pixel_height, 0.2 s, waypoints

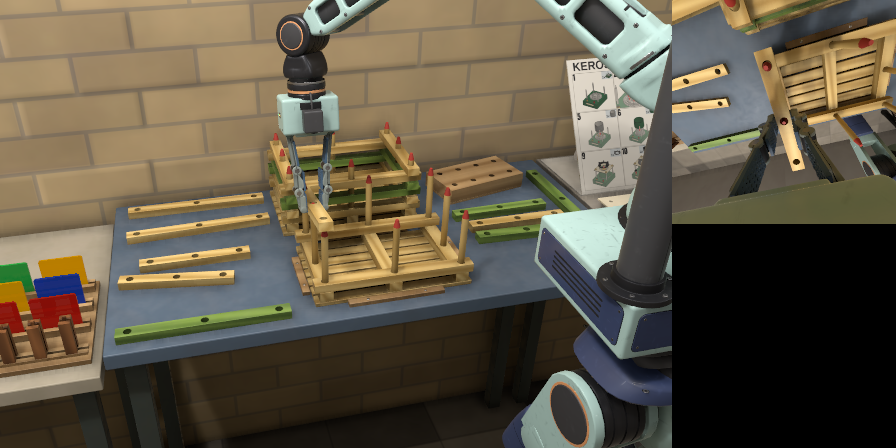R -45 568 1046, 3 98 -17, 97 1 23, 23. Base. Camera 726, 0 51 86, 100 1 0

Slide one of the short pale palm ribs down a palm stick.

R312196163505500501477
